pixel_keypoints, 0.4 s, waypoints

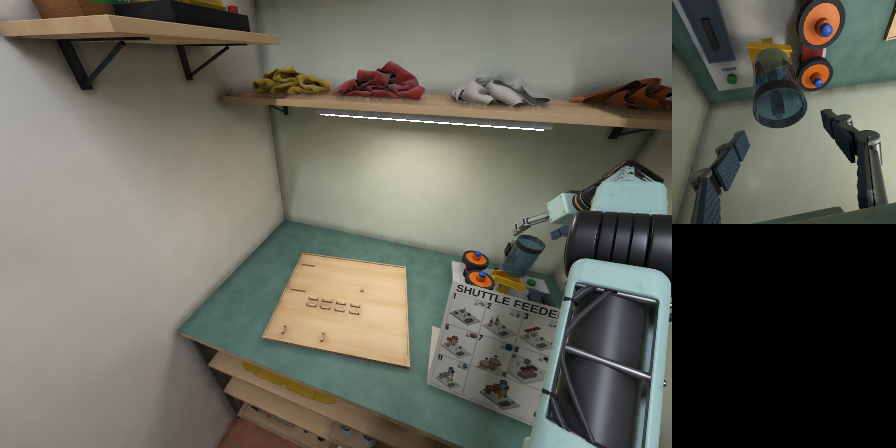R 614 26 757, 7 40 91, -99 -10 12, 99. Base. Camera 756, 0 -83 -56

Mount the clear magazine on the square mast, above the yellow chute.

R736489405725519419679512420 B500500500
